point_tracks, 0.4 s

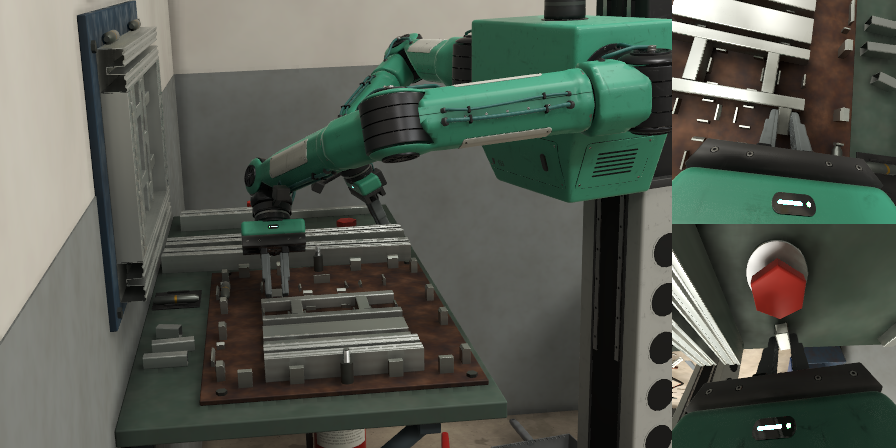R 102 -4 2138, 43 83 35, -30 -23 92, 18. L -102 113 1683, 8 93 -36, -100 6 -8, 18. Base. Camera 563, -4 -97 -26
0: (358.5, 174.8, 2.096)
1: (384.3, 223.4, 2.121)
2: (378.4, 219.4, 2.156)
10: (271.8, 223.4, 1.725)
11: (264.9, 288.8, 1.681)
12: (286.7, 287.5, 1.684)
base: (0.000, 0.000, 0.000)

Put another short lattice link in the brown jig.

0: (358.6, 174.8, 2.097)
1: (383.7, 222.9, 2.125)
2: (379.0, 219.9, 2.152)
10: (272.0, 225.4, 1.726)
11: (262.2, 290.9, 1.682)
12: (289.8, 289.3, 1.686)
